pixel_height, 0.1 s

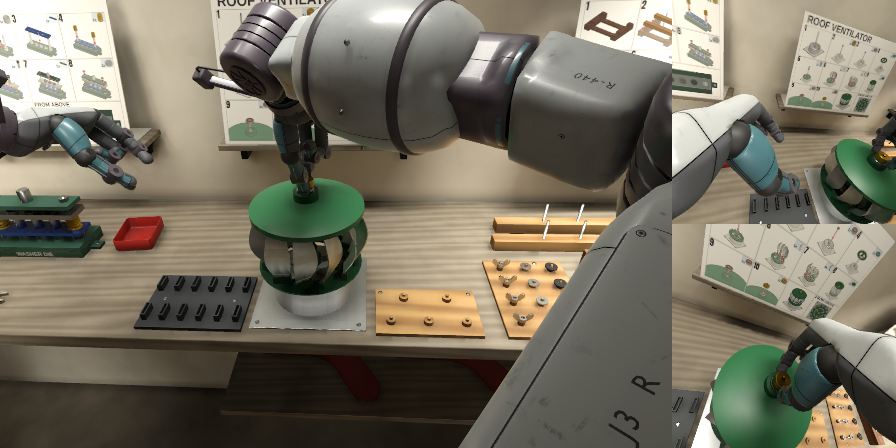R -60 332 651, -1 100 0, 40 0 92, 10, tips 13 37 153, 31 78 155, 9 56 87. L -342 307 655, 71 70 4, 4 2 -100, 40, tips 21 -17 154, 21 -99 155, 9 -54 93. Base. Camera 574, -2 55 84, 100 3 0

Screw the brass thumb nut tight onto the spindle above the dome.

R304176242500500500490t511508498i494493498m500500500 L133165268500500500501t500500500i500499500m500500500 B500500500
